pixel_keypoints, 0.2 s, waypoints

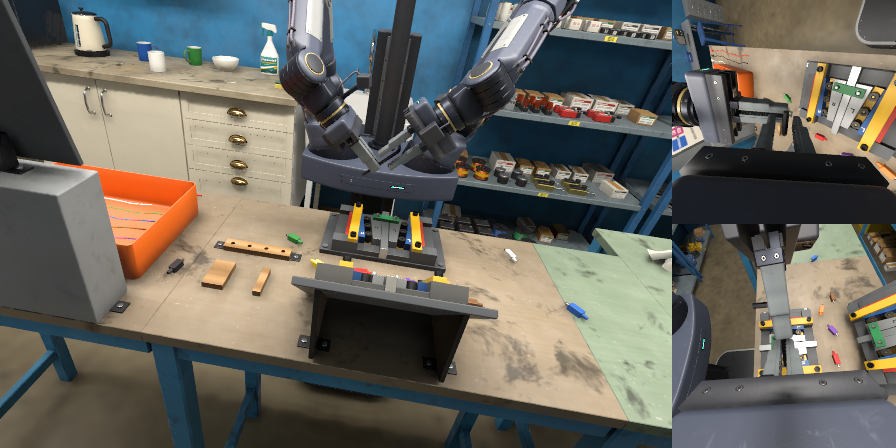R 78 -123 787, 63 70 33, -14 52 -85, 6. L 107 -134 774, -78 51 37, 62 71 33, 24. Base. Camera 487, 10 -85 -52

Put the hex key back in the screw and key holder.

R500341501537407497536413504 L605344498560410498547386498
